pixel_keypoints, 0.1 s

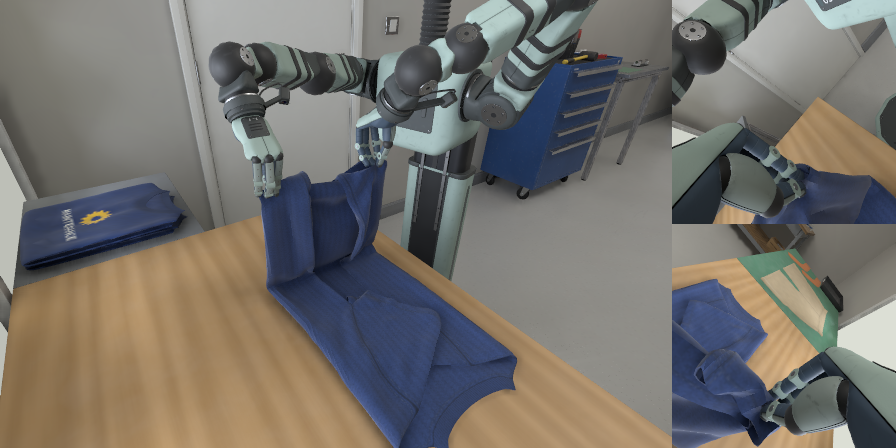R -106 -57 607, 0 85 53, 48 46 -75, 1, tips 13 29 105, 18 43 106, 3 42 106, -11 38 102. L 78 -126 719, 0 85 53, 57 43 -70, 0, tips 12 -29 104, 17 -37 104, 3 -36 104, -10 -39 103. Base. Camera 517, 0 -85 -52

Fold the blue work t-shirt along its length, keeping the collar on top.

R428338502433444499436450505t505537481i498479489m501488494r500501500 L542309501541405501535400501t505469485i498517490m501508496r500499500 B500500500
